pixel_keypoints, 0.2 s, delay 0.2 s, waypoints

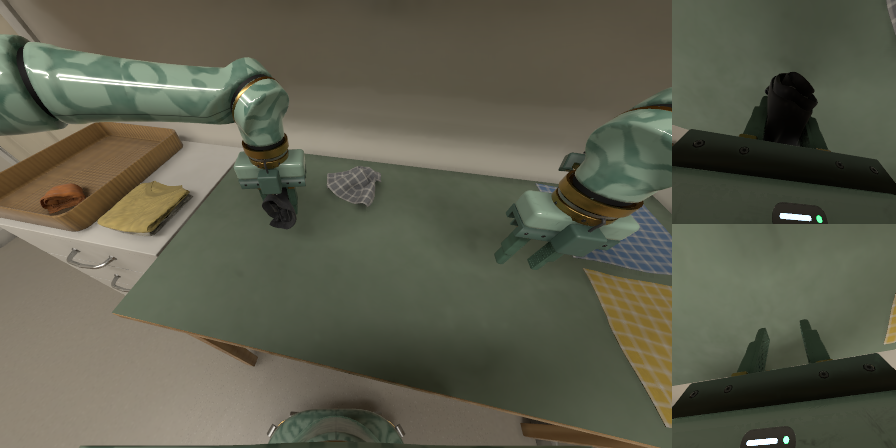R 302 56 369, 0 65 76, 98 16 -13, 42. L -109 -33 462, 1 65 76, 100 -5 3, 35. Base. Head 0 50. Camera 1253, 0 -64 -77

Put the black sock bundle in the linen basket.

R741473500661544500701555499 L433399499459474499435476500 B501508500
